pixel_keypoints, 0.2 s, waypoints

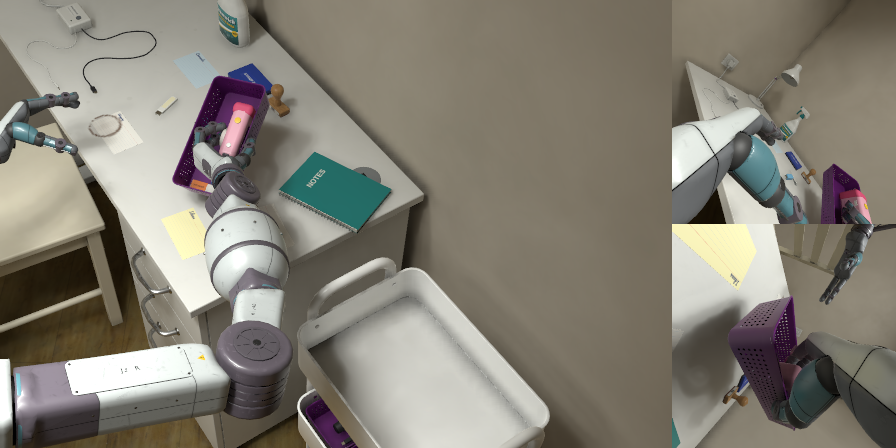R -211 -179 1934, 42 -52 74, -91 -30 30, 50, tips 22 30 153, 30 101 155, 6 101 154. L -565 -213 1920, 96 1 27, 15 81 -57, 119, tips 21 13 152, 30 -130 154, 6 -130 154. Camera 1521, 3 -64 -77

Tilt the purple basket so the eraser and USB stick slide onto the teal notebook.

R410406495441360497417360495t500519496i499488499m500491498 L176345501234386500236314500t500500500
